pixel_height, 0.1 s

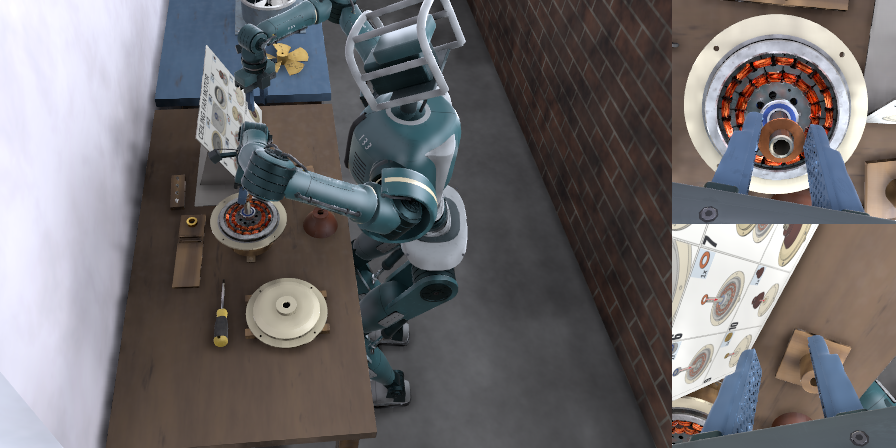R -192 1141 1408, -1 100 -1, 70 1 72, 36. L -205 1187 1098, -20 98 2, 9 0 100, 32. Base. Camera 1371, 2 76 64, 100 -3 0

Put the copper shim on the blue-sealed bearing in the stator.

L243194180500500500468 B500500500
